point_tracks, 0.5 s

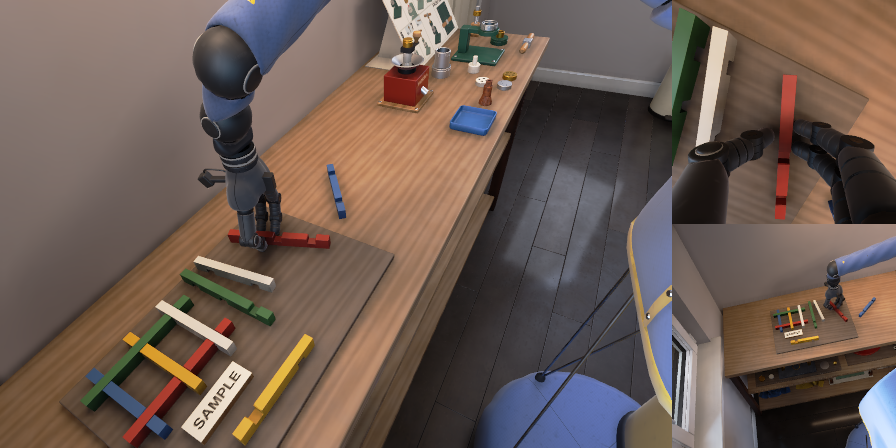R -144 20 776, 9 70 71, 16 -71 68, 23, tips 0 -24 176, 15 21 178, -15 21 178. Camera 590, -9 -70 -71
0: (248.5, 187.2, 0.691)
1: (259.9, 240.8, 0.761)
2: (266.1, 225.1, 0.791)
3: (0.000, -0.024, 0.176)
4: (0.015, 0.021, 0.178)
5: (-0.015, 0.021, 0.178)

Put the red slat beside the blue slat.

0: (248.5, 187.1, 0.690)
1: (261.6, 236.4, 0.769)
2: (264.5, 229.1, 0.782)
3: (0.000, -0.021, 0.176)
4: (0.015, 0.015, 0.178)
5: (-0.015, 0.017, 0.177)
